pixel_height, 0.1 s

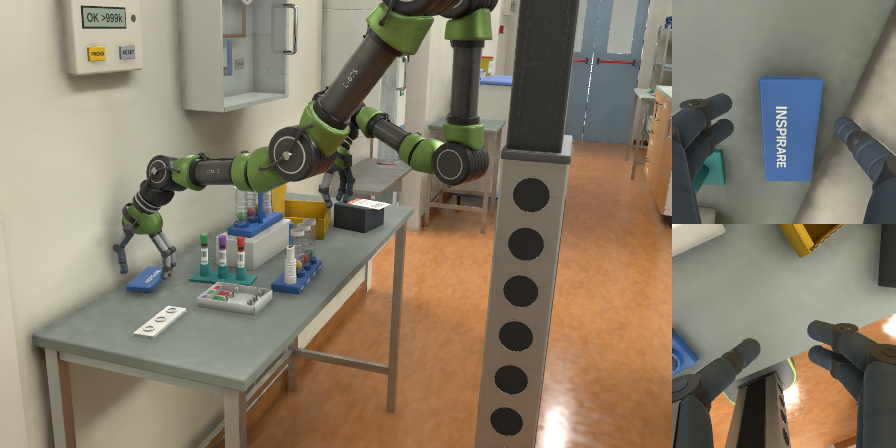R 12 453 1753, 1 99 13, 60 -11 79, 39, tips 0 -28 145, 12 27 146, -12 27 146. L -415 543 1434, 0 100 -1, -98 1 20, 84, tips 0 51 146, 12 -50 147, -12 -50 147. Base. Camera 593, 1 28 96, 100 -3 0

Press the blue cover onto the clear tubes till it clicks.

R335198141500500500499t500501500i500500500m500500500 L145268049500500500501t500500500i500499500m500499500 B500500500
